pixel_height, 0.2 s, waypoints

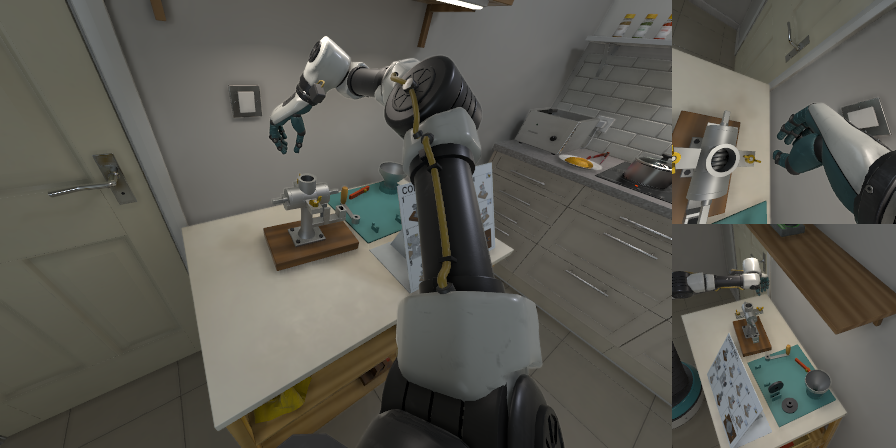R -102 250 634, 7 98 17, -100 8 0, 17, tips 15 31 124, 21 63 125, 4 63 125, -12 64 121, -28 66 109. Base. Head -52 34. Camera 549, 5 62 78, 100 -9 0

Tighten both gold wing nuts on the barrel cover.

R289147299500500500501t500500500i500500500m500500500l500500500 B506511492
